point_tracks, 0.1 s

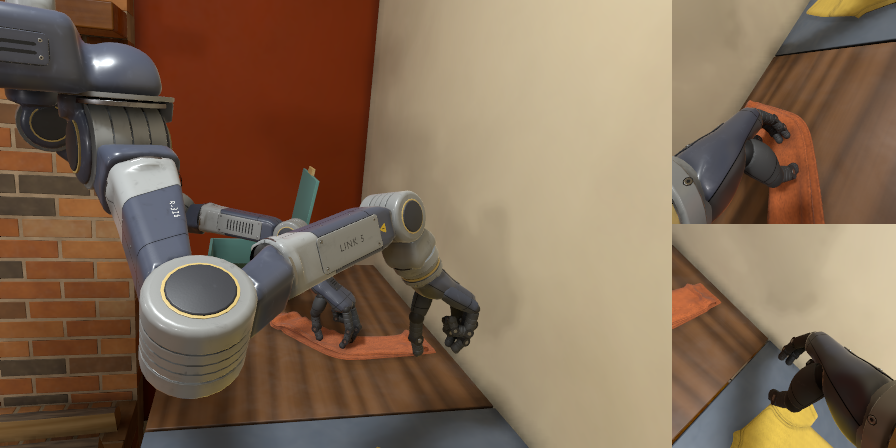R 154 185 718, -8 97 24, 91 -3 41, 48, tips 15 15 124, 24 78 125, 7 78 125, -10 40 66, -22 39 59. L -8 243 998, -7 97 24, -93 -15 32, 40, tips 15 -19 124, 24 -74 125, 6 -74 125, -10 -40 66, -21 -39 59. Base. Camera 1270, 8 -97 -24
0: (445.9, 269.5, 0.689)
1: (416.7, 346.4, 0.704)
2: (453.5, 340.5, 0.732)
3: (0.015, 0.015, 0.124)
4: (0.024, 0.078, 0.125)
5: (0.007, 0.078, 0.125)
6: (-0.010, 0.040, 0.066)
7: (-0.022, 0.039, 0.059)
10: (335.3, 284.4, 0.969)
11: (318.3, 333.8, 1.008)
12: (344.5, 340.3, 0.988)
13: (0.015, -0.019, 0.124)
14: (0.024, -0.074, 0.125)
15: (0.006, -0.074, 0.125)
16: (-0.010, -0.040, 0.066)
17: (-0.021, -0.039, 0.059)
base: (0.000, 0.000, 0.000)

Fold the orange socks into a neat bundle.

0: (446.3, 269.7, 0.690)
1: (416.9, 346.5, 0.705)
2: (453.8, 340.6, 0.732)
6: (-0.010, 0.040, 0.065)
7: (-0.021, 0.039, 0.059)
10: (335.3, 285.9, 0.970)
11: (319.6, 335.6, 1.008)
12: (342.2, 341.3, 0.991)
13: (0.015, -0.024, 0.124)
14: (0.024, -0.070, 0.125)
15: (0.006, -0.070, 0.125)
17: (-0.021, -0.040, 0.059)
